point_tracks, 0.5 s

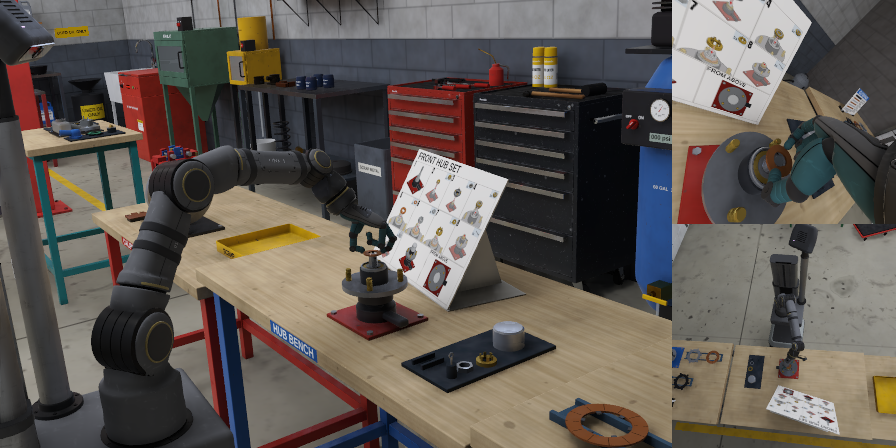R 76 62 1549, 9 94 32, 96 0 -26, 20, tips 14 16 91, 14 60 92, 5 37 55. Base. Camera 639, -7 -96 -28
0: (367.7, 197.2, 1.511)
1: (362.7, 253.1, 1.555)
2: (381.7, 253.3, 1.544)
3: (0.014, 0.016, 0.091)
4: (0.014, 0.060, 0.092)
5: (0.005, 0.037, 0.055)
base: (0.000, 0.000, 0.000)

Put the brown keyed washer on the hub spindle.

0: (368.2, 203.7, 1.513)
1: (366.7, 259.1, 1.556)
2: (378.6, 259.3, 1.550)
3: (0.014, 0.020, 0.090)
4: (0.015, 0.055, 0.090)
5: (0.005, 0.037, 0.054)
